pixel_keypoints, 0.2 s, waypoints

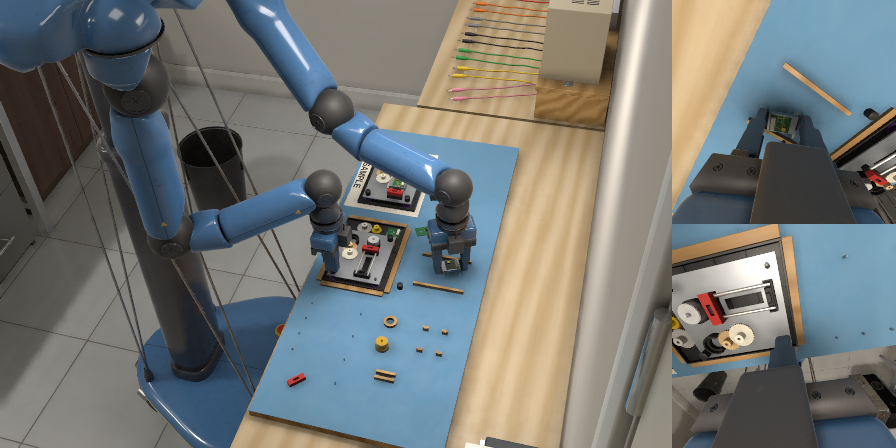R -8 88 1837, 7 71 70, -30 68 -66, 0. L 248 88 1843, 6 72 70, -99 13 -4, 48. Base. Camera 1400, -7 -71 -70

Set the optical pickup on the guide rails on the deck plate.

R491501500497554500494564500 L614501500601562500625557500 B500500500
